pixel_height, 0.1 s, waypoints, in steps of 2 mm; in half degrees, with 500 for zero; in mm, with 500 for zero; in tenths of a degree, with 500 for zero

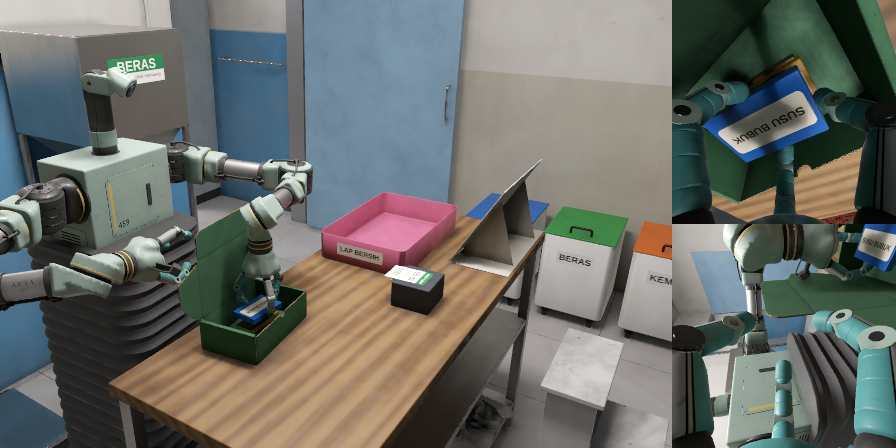R -337 527 1139, 42 19 89, -53 85 6, 60, tips 0 -38 146, 33 19 147, -33 18 146. L -181 745 1289, 0 100 0, 58 0 82, 70, tips 0 38 145, 40 -20 146, -40 -21 146. Base. Camera 1664, 0 38 93, 100 -1 0

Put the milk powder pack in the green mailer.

R177248569500500500499i500500499m500500500 L262309450500500500504t500502500i502499500m498499500 B500500500
